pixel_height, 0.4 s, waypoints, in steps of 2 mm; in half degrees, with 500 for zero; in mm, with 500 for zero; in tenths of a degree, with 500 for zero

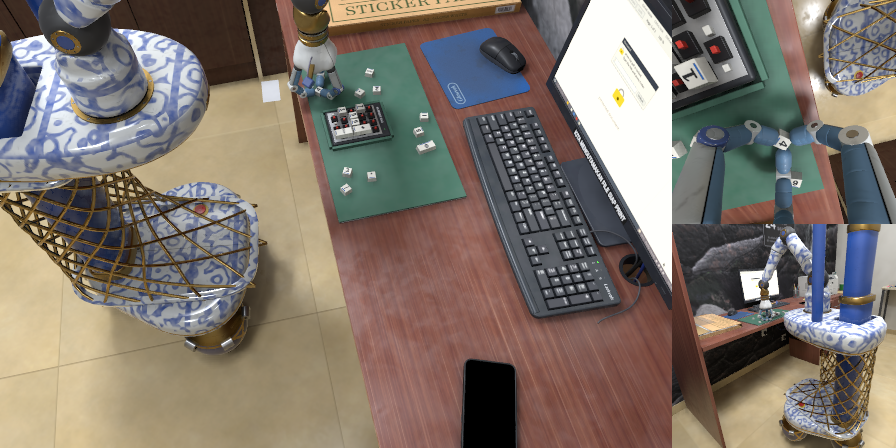R -77 911 896, 0 100 0, -80 0 60, 16, tips 0 -16 132, 14 8 133, -15 8 133. Base. Camera 1672, -4 85 52, 100 4 0

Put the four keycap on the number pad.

R318085390500501500485t500504498i493496496m507496495 B500500500
